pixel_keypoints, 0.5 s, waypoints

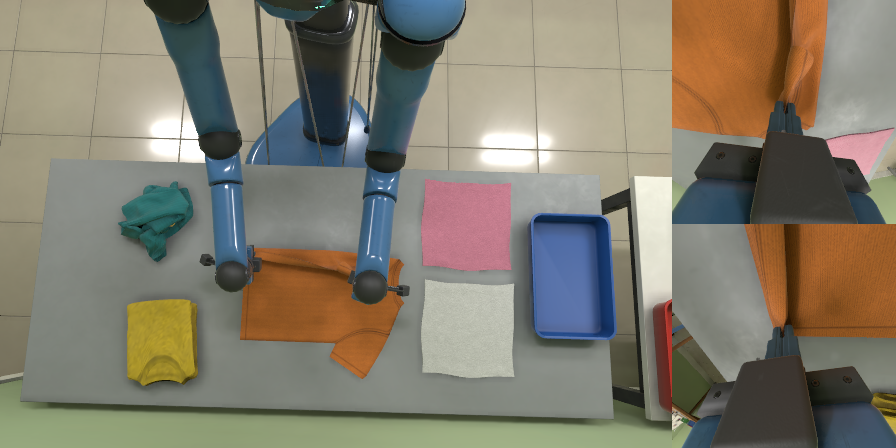R -237 90 1417, 1 -14 99, -3 99 14, 4. L 76 148 1367, 0 3 100, 36 -93 3, 4. Base. Camera 1452, 1 -17 -99

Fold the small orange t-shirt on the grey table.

R405576509413549505413556506 L529620523528595519525603521 B500500500
